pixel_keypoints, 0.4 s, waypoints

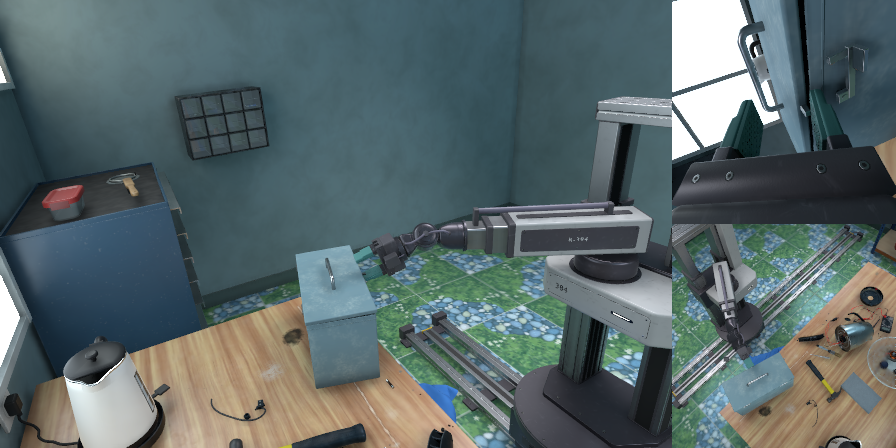R 73 115 1140, -90 44 3, 41 82 40, 51. Base. Camera 774, -9 -92 -39

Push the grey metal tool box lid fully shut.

R565534500521551503530578501 B500500500
